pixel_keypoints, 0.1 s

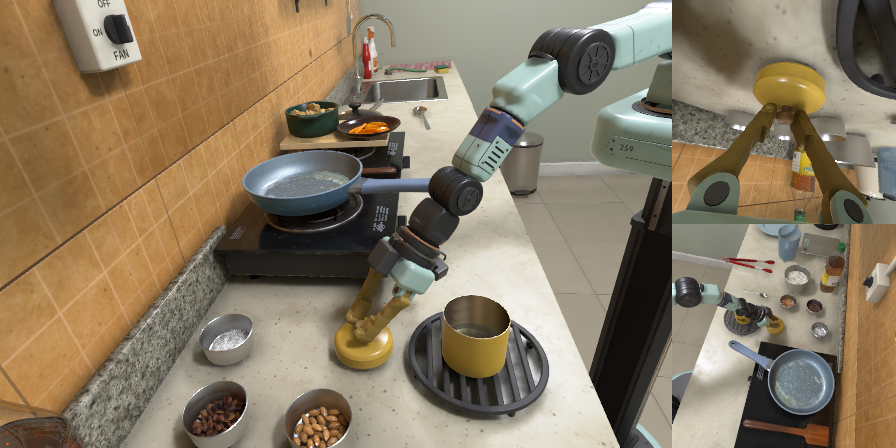R 36 141 575, -52 82 23, 31 44 -84, 19. Camera 1310, -10 -87 -49

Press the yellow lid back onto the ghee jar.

R577519473526618460531631488
